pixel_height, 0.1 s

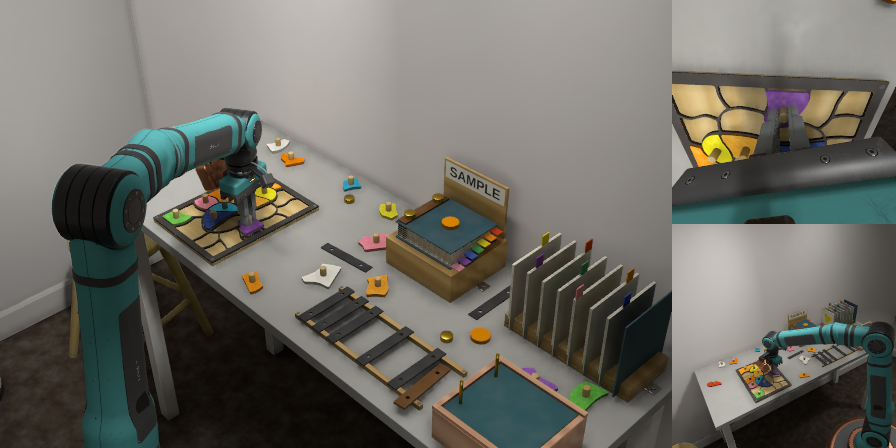R -240 1169 1670, 0 100 0, -54 0 -84, 12. Base. Camera 1212, -2 58 81, 100 4 0

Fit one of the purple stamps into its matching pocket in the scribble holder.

R247217042500499500488
